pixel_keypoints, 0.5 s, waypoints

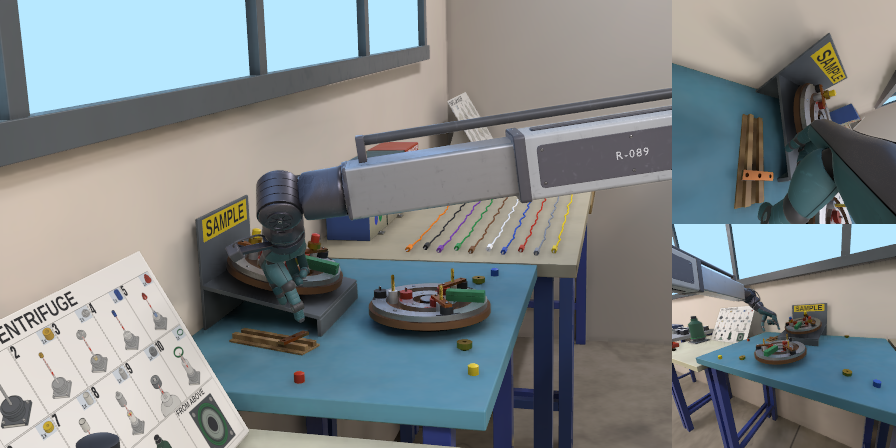R -75 133 1538, 29 91 29, -33 -18 92, 47, tips 15 4 122, 15 94 121, 6 36 86, -9 32 78, -18 32 70. Base. Camera 1369, -4 -98 -21

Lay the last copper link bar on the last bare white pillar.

R445514512446629505463612501t500500500i500497501m500500500r500500500l500500500 B500500500
